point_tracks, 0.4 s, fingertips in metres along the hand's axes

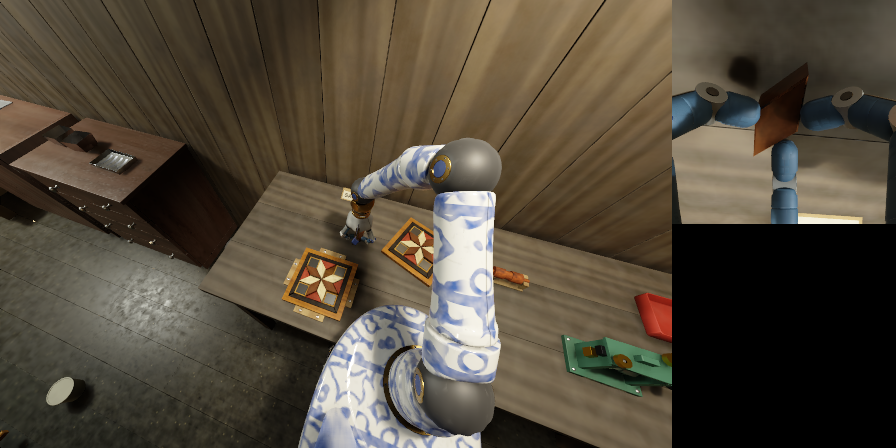R 81 44 871, 1 55 84, -73 -57 38, 28, tips 0 -25 132, 18 10 132, -17 10 132. Base. Camera 1582, 0 -56 -83
0: (359.3, 216.3, 0.770)
1: (361.8, 238.6, 0.862)
2: (351.9, 231.1, 0.880)
3 thumb: (0.000, -0.025, 0.132)
4 index: (0.018, 0.010, 0.132)
5 middle: (-0.017, 0.010, 0.132)
base: (0.000, 0.000, 0.000)

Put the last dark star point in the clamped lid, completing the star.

0: (359.4, 215.6, 0.767)
1: (361.5, 237.8, 0.859)
2: (352.3, 230.8, 0.876)
3 thumb: (0.000, -0.024, 0.132)
4 index: (0.017, 0.009, 0.132)
5 middle: (-0.016, 0.009, 0.131)
